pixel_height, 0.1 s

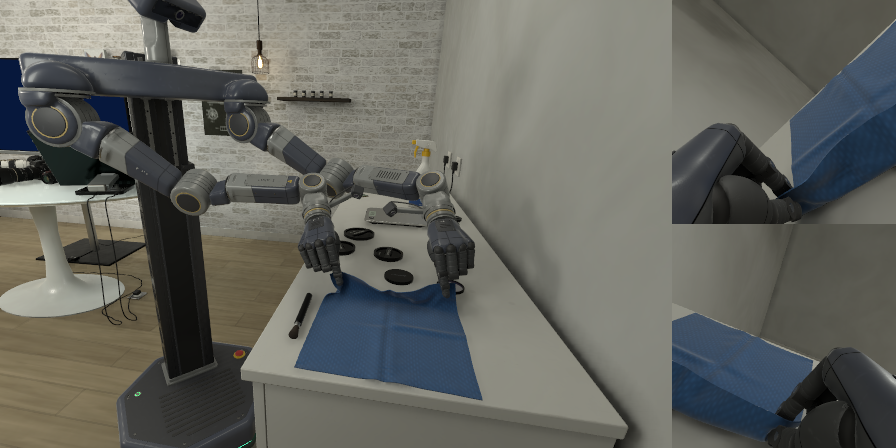R 13 308 583, 32 87 -37, -15 -34 -93, 0, tips 13 40 125, 17 51 125, 7 45 62, -10 43 56, -22 42 51. L 218 306 550, 11 93 -36, 13 35 93, 0, tips 14 -41 126, 16 -54 126, 7 -45 63, -10 -42 56, -22 -42 51. Camera 346, 1 31 95, 100 -3 0

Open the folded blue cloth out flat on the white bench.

R338281023500500500500t505525489i505478490m500500500r500500500l501499500 L443292025500502500500t503473489i505527488m500500500r500500500l501501500
